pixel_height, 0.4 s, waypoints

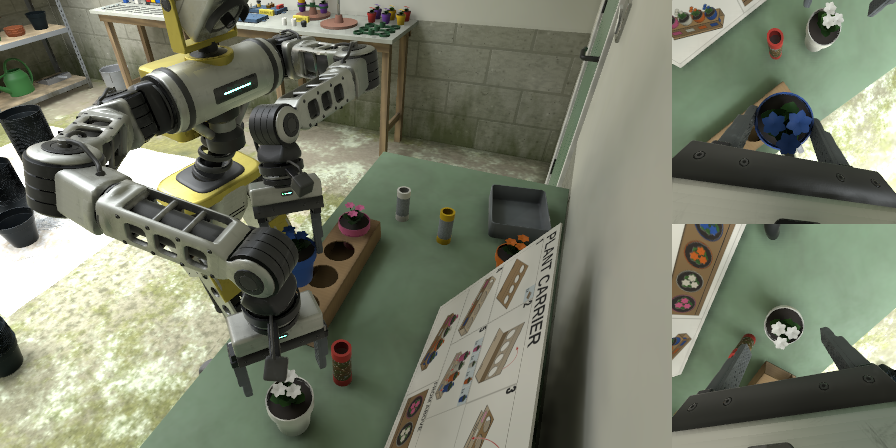R -89 527 341, 0 100 0, -92 0 -38, 96. L -86 477 539, 8 95 -29, -97 0 -25, 71. Base. Camera 664, -2 62 79, 100 3 0

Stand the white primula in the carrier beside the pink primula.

R284371136500499500500 L295260162500500500498
